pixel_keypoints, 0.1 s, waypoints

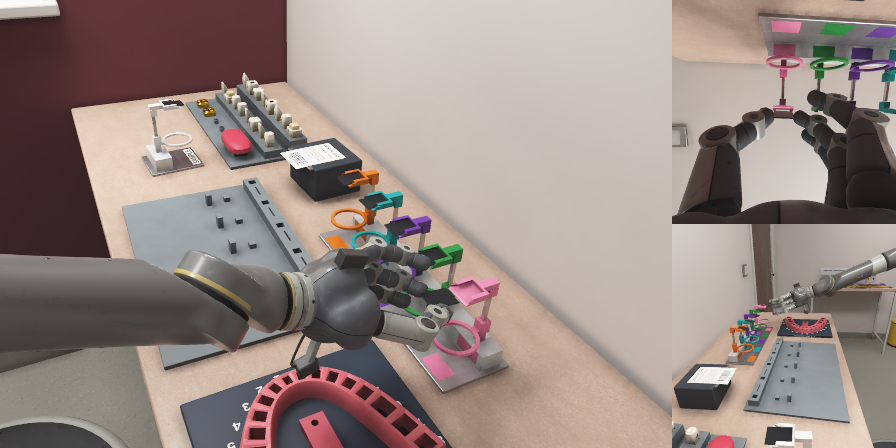R 107 95 688, 81 8 57, -46 -53 72, 25, tips 0 -26 177, 30 39 178, 0 23 178, -30 39 178. Base. Camera 1463, 4 -83 -56

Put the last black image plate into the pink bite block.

R519612508601623519586601503t500511497i500500500m500481493r500500500 B500500500
